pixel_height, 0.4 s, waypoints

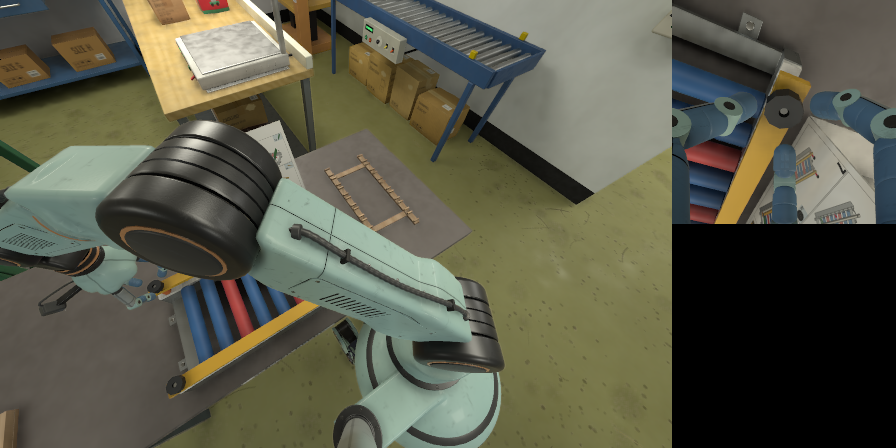R -434 519 138, -1 100 0, -41 0 91, 43, tips 0 -30 146, 26 15 147, -25 15 146. Base. Head -31 60. Camera 645, 0 87 50, 100 0 0

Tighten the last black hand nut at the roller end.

R106274202500500500536t500482500i515510500m484509500 E500500
